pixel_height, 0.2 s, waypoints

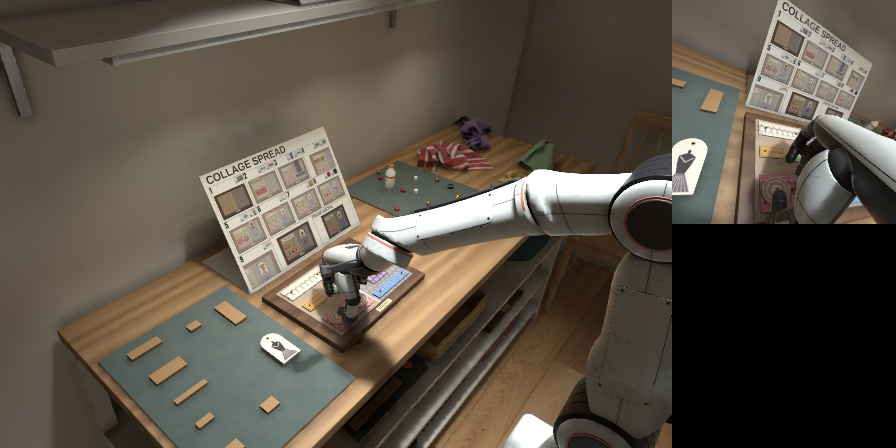R 20 739 811, -8 100 -1, -37 -2 93, 28, tips 23 32 155, 24 102 157, 9 62 105, -14 57 94, -30 56 84. Base. Camera 790, 1 54 84, 100 -3 0

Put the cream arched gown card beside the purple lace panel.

R328309050500517500500t500500500i500500500m500500500l500500500 B500500500
